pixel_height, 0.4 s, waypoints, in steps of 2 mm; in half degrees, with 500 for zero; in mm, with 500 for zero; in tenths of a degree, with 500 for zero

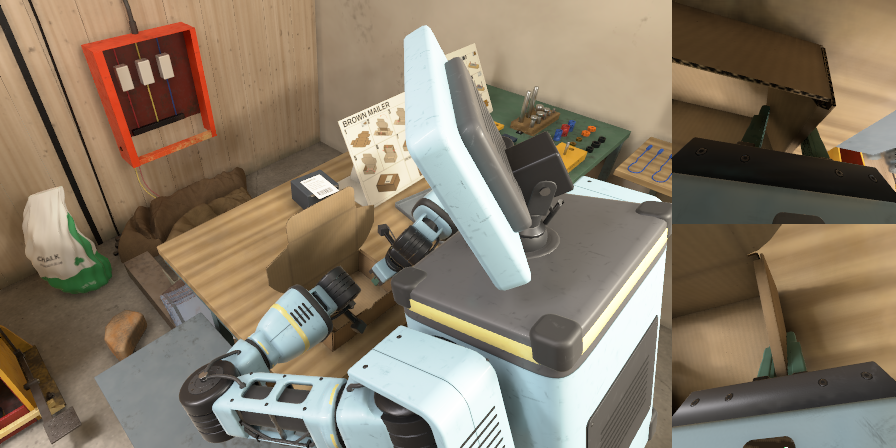R 102 889 841, -31 89 34, 75 0 67, 9. L -61 870 696, -27 89 36, -75 4 -66, 40. Base. Camera 1760, -1 64 77, 100 1 0

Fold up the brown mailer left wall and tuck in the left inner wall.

R378280430501500500499 L314318443498500501499
